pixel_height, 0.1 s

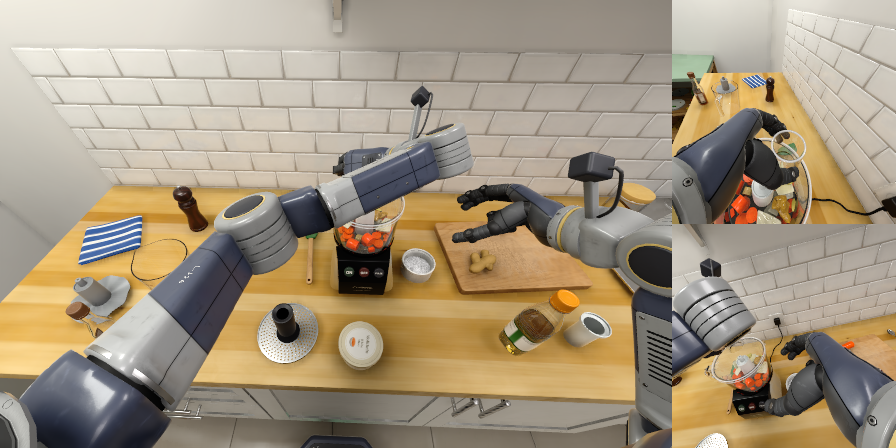R 218 327 326, -68 67 31, 41 0 91, 75, tips 15 2 124, 23 91 126, 6 91 125, -10 40 66, -22 39 59. L 53 360 515, 1 73 68, 100 1 -2, 46, tips 14 -15 124, 23 -75 125, 6 -76 125, -10 -43 56, -22 -42 51. Base. Head 2 46. Camera 657, 0 72 69, 100 0 0

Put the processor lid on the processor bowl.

R464217330500500500501t500500500i500500500m500500500r500500500l500500500 L359169295499500500485t503471493i499515498m499516495r500500500l500500500 B500500500 E500500
